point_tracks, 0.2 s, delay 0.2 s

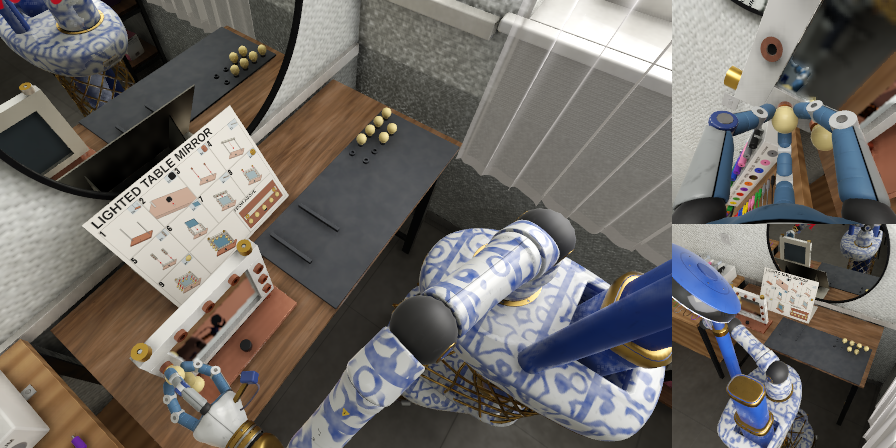R -282 271 660, -80 -52 30, -1 51 86, 25, tips 0 -19 146, 19 10 146, -18 11 146. Base. Camera 905, 0 -51 -86
0: (224.1, 422.0, 0.624)
1: (170.9, 374.1, 0.640)
2: (180.0, 378.0, 0.679)
3: (0.000, -0.019, 0.146)
4: (0.019, 0.010, 0.146)
5: (-0.018, 0.011, 0.146)
base: (0.000, 0.000, 0.000)

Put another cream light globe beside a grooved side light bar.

0: (223.7, 421.2, 0.624)
1: (170.2, 373.1, 0.639)
2: (180.3, 377.5, 0.681)
3: (0.000, -0.022, 0.146)
4: (0.021, 0.011, 0.146)
5: (-0.019, 0.013, 0.146)
